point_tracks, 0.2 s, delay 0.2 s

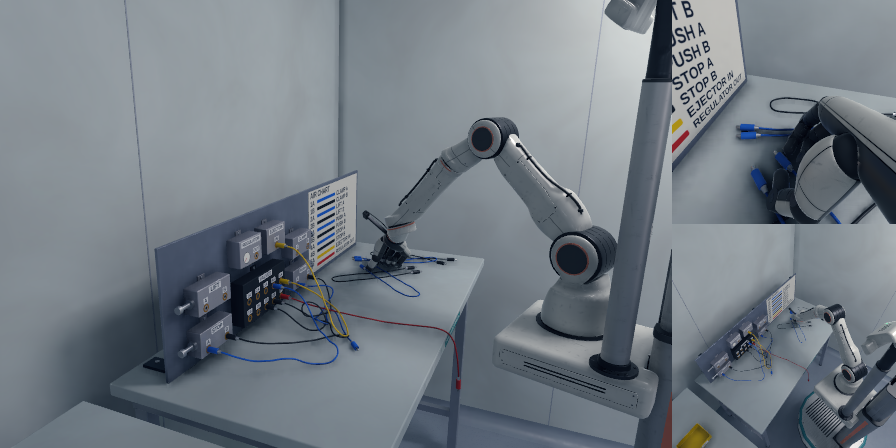R 132 154 1830, -45 77 45, 47 -22 85, 12, tips 24 43 154, 25 91 156, 9 61 105, -14 57 94, -30 56 85. Base. Camera 1471, 1 -97 -26
0: (388.7, 240.9, 1.776)
1: (370.1, 267.8, 1.816)
2: (373.8, 265.1, 1.844)
3: (0.024, 0.043, 0.154)
4: (0.025, 0.091, 0.156)
5: (0.009, 0.061, 0.105)
6: (-0.014, 0.057, 0.094)
7: (-0.030, 0.056, 0.085)
base: (0.000, 0.000, 0.000)

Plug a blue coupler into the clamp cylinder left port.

0: (388.8, 241.7, 1.776)
1: (370.7, 268.1, 1.820)
2: (373.4, 266.2, 1.840)
3: (0.024, 0.048, 0.154)
4: (0.025, 0.083, 0.156)
5: (0.009, 0.062, 0.105)
6: (-0.014, 0.057, 0.093)
7: (-0.030, 0.056, 0.084)
